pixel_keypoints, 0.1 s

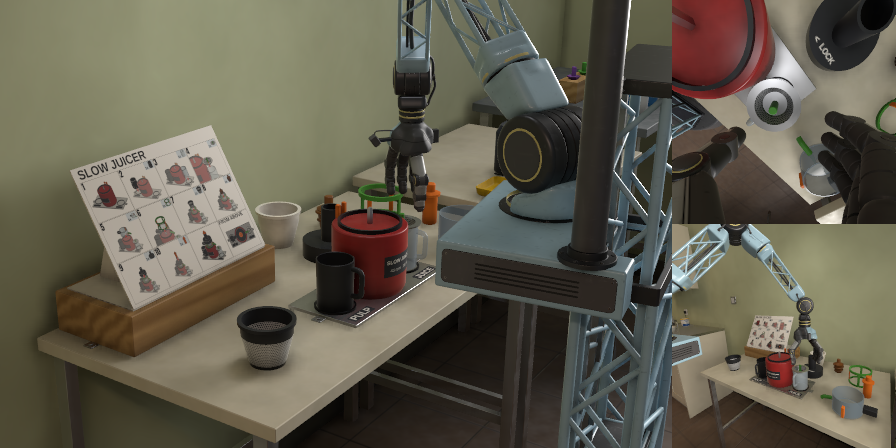R 177 -73 2411, 1 94 35, -23 -33 91, 103, tips 0 -64 176, 30 62 178, 0 62 178, -30 62 178. Base. Camera 957, 0 -94 -35

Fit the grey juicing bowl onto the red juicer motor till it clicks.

R588376516587462512585435520t500489500i500510500m500511500r500511500 B500500500
